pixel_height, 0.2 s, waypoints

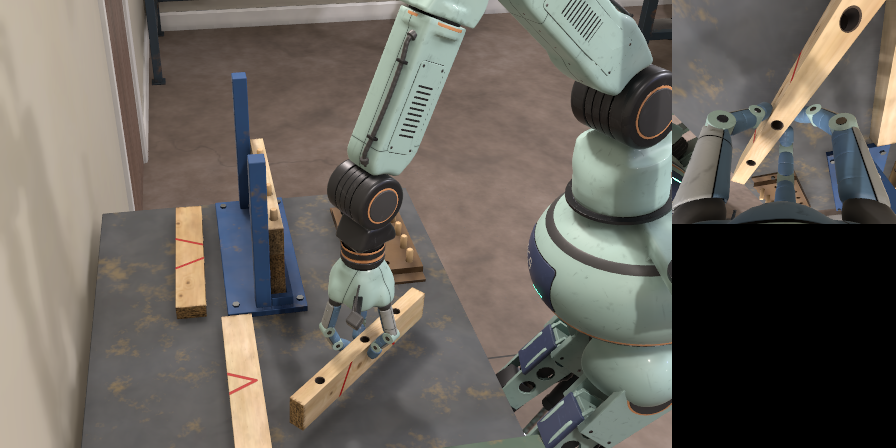R 43 807 900, 0 100 0, -80 0 60, 24, tips 0 -23 147, 14 12 145, -14 12 145. Base. Camera 876, 1 56 83, 100 -1 0

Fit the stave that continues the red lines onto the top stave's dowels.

R351311094500489500485t500514494i497490497m503489497 B500500500
